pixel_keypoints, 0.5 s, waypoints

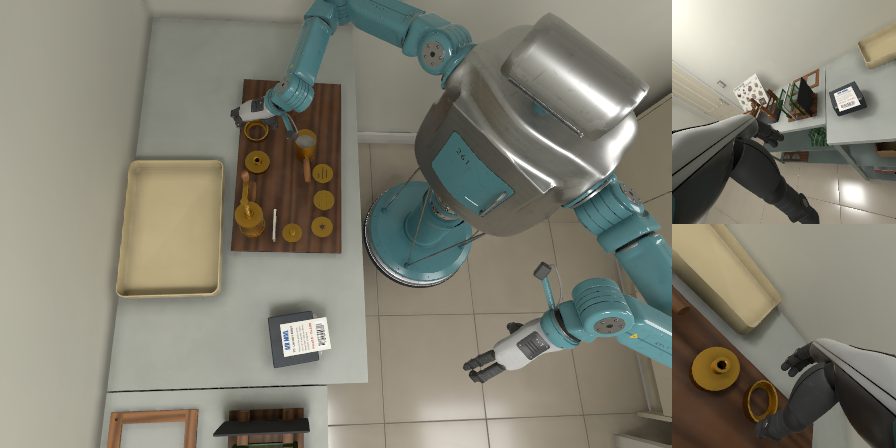R -215 -271 1162, -8 13 99, -99 -9 -7, 77, tips 15 1 125, 21 92 126, 4 93 125. L 294 234 800, -9 29 95, 76 -60 25, 96, tips 15 12 123, 21 -106 124, 4 -106 125. Base. Camera 1142, 9 -29 -95

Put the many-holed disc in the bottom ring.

R441390465462411471422422462t500500500i500501500m500500500 L686681500
